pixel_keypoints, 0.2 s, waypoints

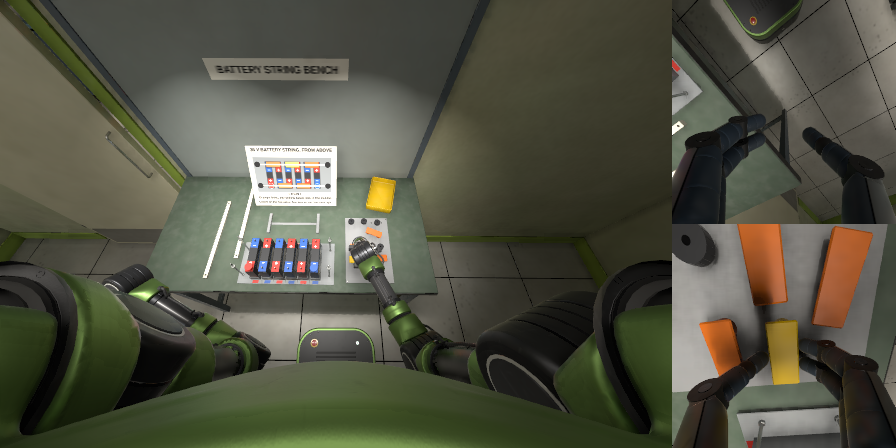R 97 156 1000, 0 50 87, -1 87 -50, 32, tips 0 -25 145, 12 24 147, -12 24 147. L -560 305 726, 0 49 87, -64 67 -38, 40, tips 0 29 146, 12 -28 147, -12 -28 147. Base. Head 0 60. Camera 1834, 0 -50 -87

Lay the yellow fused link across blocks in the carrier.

R523534500520545496521556505t500505500i500496500m500495500 L299630499317652497337625502t500500500i500500500m500500500 B500500500 E500500
